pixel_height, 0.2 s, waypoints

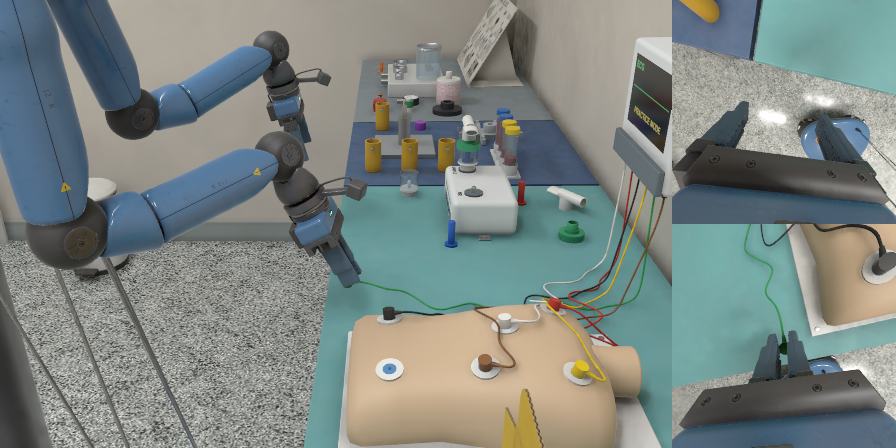R 4 556 971, 45 89 -4, -13 2 -99, 15. L -90 509 1456, 24 97 5, -2 6 -100, 94. Base. Camera 633, -1 43 90, 100 3 0

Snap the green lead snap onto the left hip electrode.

R350257121504506499485 L302146124 B500500500
